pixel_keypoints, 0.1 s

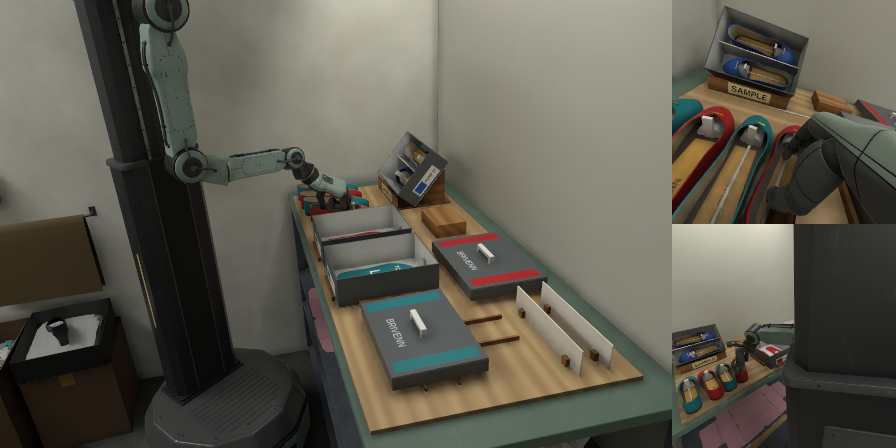R -1 -52 1846, 8 75 65, 100 -3 -8, 31, tips 20 21 149, 19 91 150, 7 52 90, -13 48 80. Base. Camera 767, -7 -91 -41

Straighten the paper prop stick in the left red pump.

R496435497492477497506476497t499500500i500500500m500500499r500500500 B500500500
